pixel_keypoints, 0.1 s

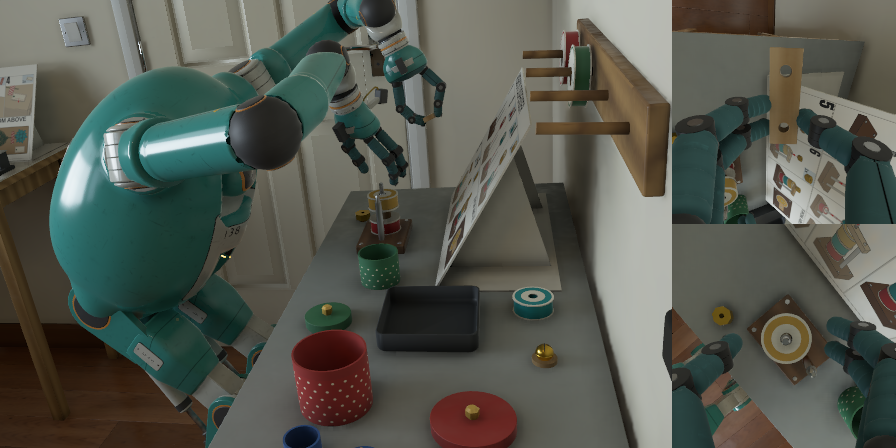R 80 -99 1253, 41 71 57, 65 21 -73, 72, tips 0 -45 146, 12 44 147, -12 44 147. L 193 -228 1412, 47 85 22, 85 -38 -36, 18, tips 0 18 145, 12 -18 146, -12 -17 146. Base. Camera 1287, -12 -92 -38

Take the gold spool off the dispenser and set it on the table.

R517344500524415502560428499t500500500i500500500m500500500 L565258500596331502586339498t500482493i500515494m500517493 B500500500
